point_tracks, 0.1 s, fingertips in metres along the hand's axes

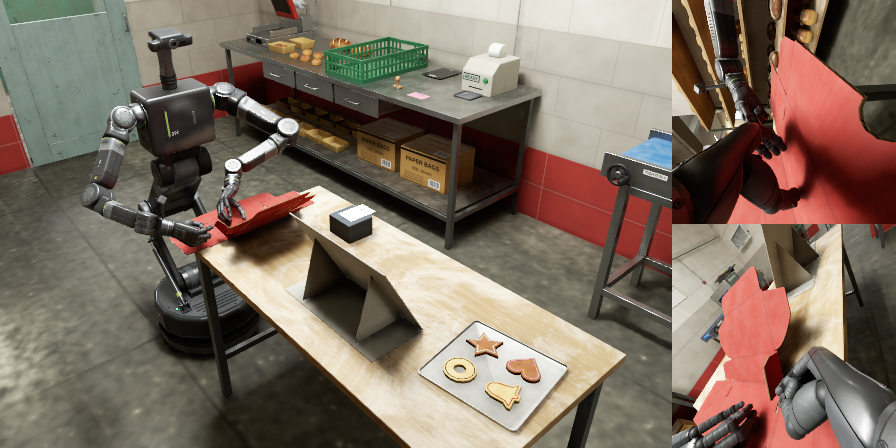R -453 14 1998, 61 -13 78, 72 51 -47, 0, tips 21 44 80, 17 48 125, 6 43 74, -10 40 67, -22 39 60. L -385 -15 2130, 55 82 -18, 69 -32 64, 56, tips 12 -12 124, 19 -83 125, 4 -84 125, -12 -85 122, -27 -85 111. Base. Camera 1879, -4 -86 -50
0: (181.9, 231.4, 1.903)
1: (207.6, 225.4, 2.002)
2: (211.0, 228.2, 1.993)
3 thumb: (0.021, 0.044, 0.080)
4 index: (0.017, 0.048, 0.125)
5 middle: (0.006, 0.043, 0.074)
6 ring: (-0.010, 0.040, 0.067)
7 little: (-0.022, 0.039, 0.060)
10: (219.0, 193.9, 2.152)
11: (242.8, 216.1, 2.154)
12: (226.7, 222.4, 2.106)
13 thumb: (0.012, -0.012, 0.124)
14 index: (0.019, -0.083, 0.125)
15 middle: (0.004, -0.084, 0.125)
16 ring: (-0.012, -0.085, 0.122)
17 little: (-0.027, -0.085, 0.111)
base: (0.000, 0.000, 0.000)

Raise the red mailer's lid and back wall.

0: (175.3, 233.1, 1.913)
1: (201.0, 225.0, 2.011)
2: (204.4, 228.2, 2.003)
4 index: (0.017, 0.047, 0.125)
5 middle: (0.006, 0.044, 0.074)
6 ring: (-0.010, 0.040, 0.066)
7 little: (-0.022, 0.038, 0.060)
10: (219.8, 191.0, 2.135)
11: (243.4, 214.1, 2.155)
12: (228.1, 220.8, 2.100)
13 thumb: (0.015, -0.011, 0.124)
14 index: (0.021, -0.083, 0.126)
17 little: (-0.028, -0.087, 0.110)
